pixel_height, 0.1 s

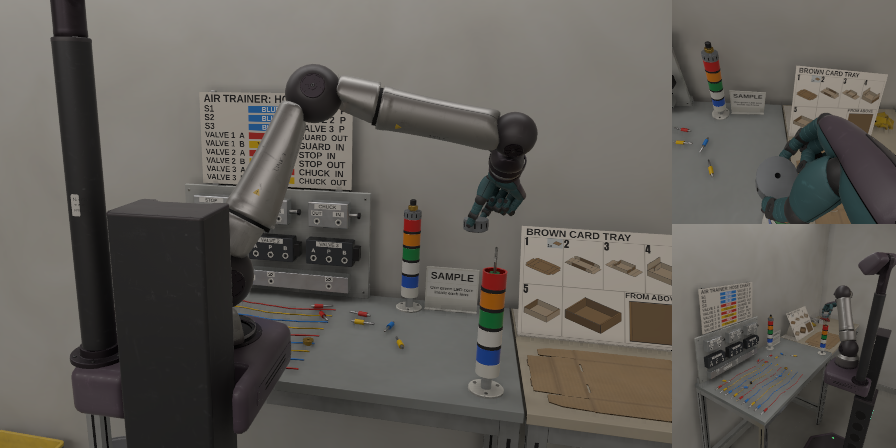R 294 261 1143, -34 90 26, 61 0 79, 30, tips 14 12 125, 15 71 126, 6 44 68, -10 41 61, -21 41 55. Base. Camera 641, 0 24 97, 100 -1 0

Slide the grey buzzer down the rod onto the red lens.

R499228360500501500485t500506500i501494499m500500500r500500500l500500500 B500500500
